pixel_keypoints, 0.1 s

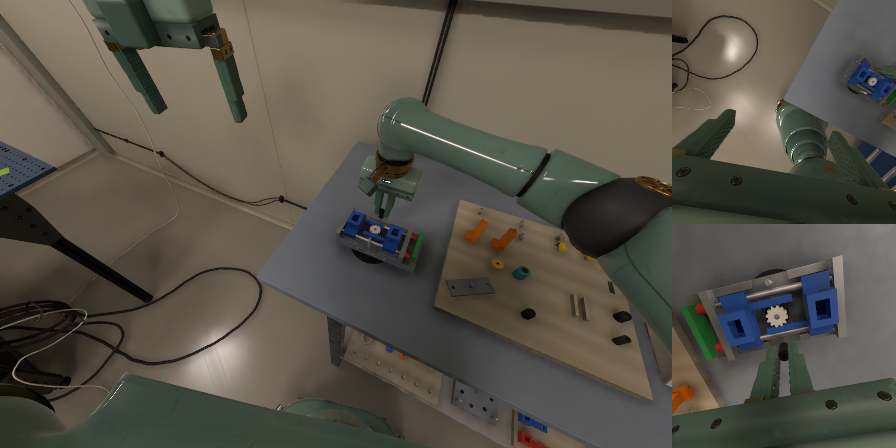R 108 -33 560, 0 62 79, -90 -34 27, 12. L -186 -157 323, 0 62 78, 98 15 -12, 110. Base. Camera 514, 0 -62 -78

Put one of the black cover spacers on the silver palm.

R554419511549482512541478506 L303140500 B500500500
